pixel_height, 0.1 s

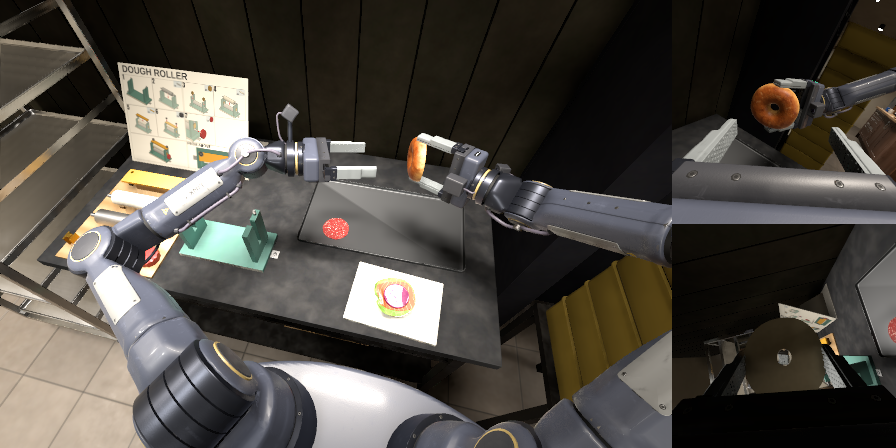R 175 454 501, -76 10 65, -1 99 -17, 84. L 56 433 480, 99 7 8, 10 -32 -94, 110. Base. Camera 749, 0 81 59, 100 0 0

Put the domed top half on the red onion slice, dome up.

R416154312496505518499 L365154324501505490500 B500500500
